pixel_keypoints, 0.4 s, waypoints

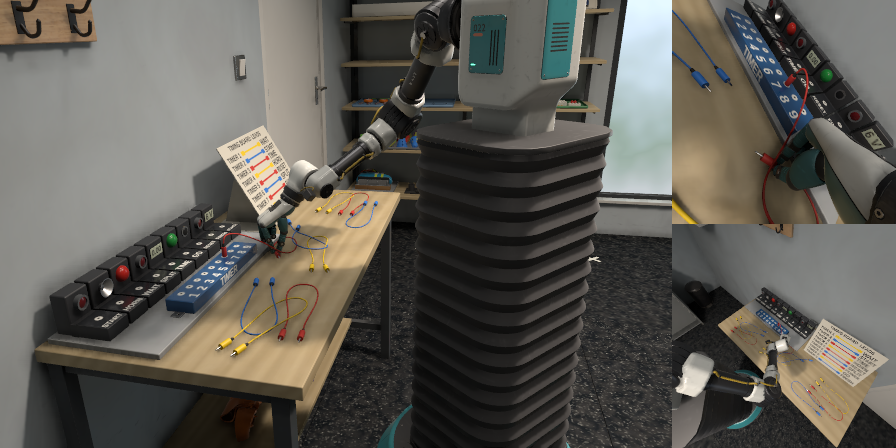R -173 69 1500, 3 94 34, -95 14 -29, 0, tips 14 36 125, 17 52 126, 6 44 66, -10 41 59, -21 39 53. Base. Camera 1307, -3 -94 -34

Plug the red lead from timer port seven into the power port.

R438464503444523502437525503t502513497i502489496m500501498r500502498l500502499 B500500501
